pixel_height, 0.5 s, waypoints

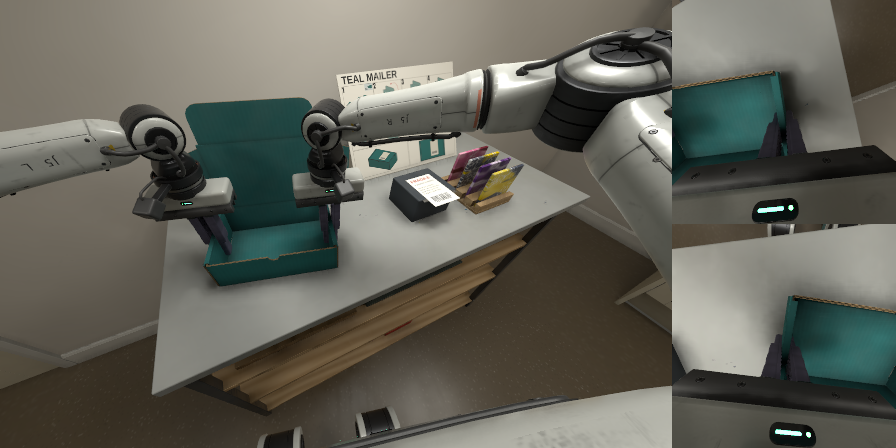R -14 399 350, 1 100 1, -98 1 -18, 9. L -250 391 306, 0 100 1, -98 0 -18, 9. Base. Head -10 46. Camera 420, 0 72 70, 100 0 0

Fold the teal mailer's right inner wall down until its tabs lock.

R339241014499501501496 L232252026499502500492 B500500501 E501500
